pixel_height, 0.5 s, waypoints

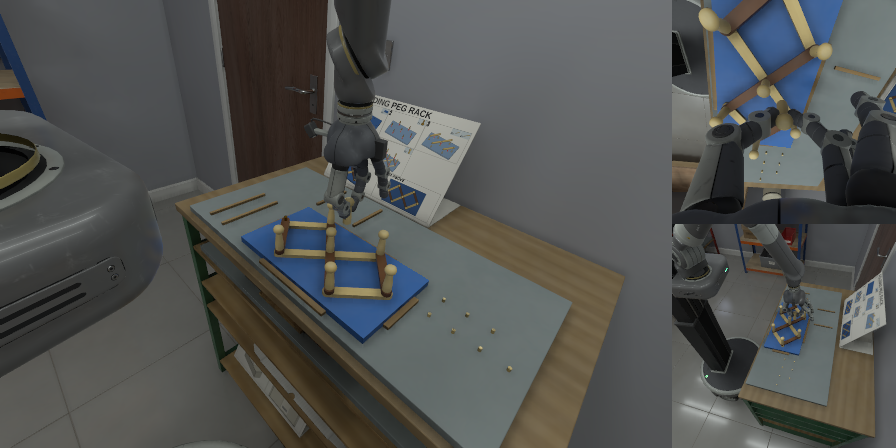R 48 332 566, 4 100 5, 57 -7 82, 7, tips 0 -17 175, 30 95 176, 0 13 177, -30 95 176. Base. Camera 493, 4 56 83, 100 -6 0

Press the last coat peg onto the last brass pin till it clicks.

R292190141500500500493t500519491i500500500m500471485r500500500 B500500500
